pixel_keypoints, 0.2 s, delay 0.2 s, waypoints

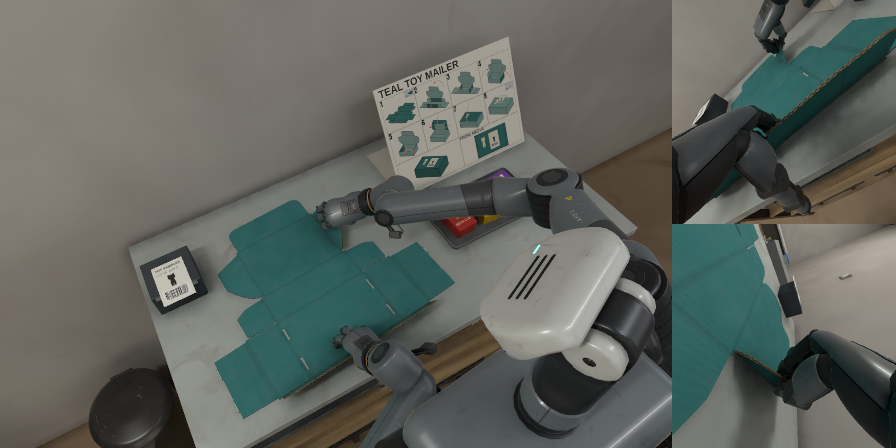R -15 -6 1310, -30 14 94, -93 17 -32, 0, tips 17 36 122, 24 51 120, 6 51 125, -13 52 121. L 63 292 1107, 1 63 78, 53 66 -54, 96, tips 17 13 122, 29 -107 123, 6 -107 124, -18 -107 121. Base. Camera 1074, -7 -61 -79

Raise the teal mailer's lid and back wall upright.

R511465471499483471493486471t504524490i500498499m500479486r500499499 L529662510543735504514673508t500499500i500499500m500504503r500500500 B500500499
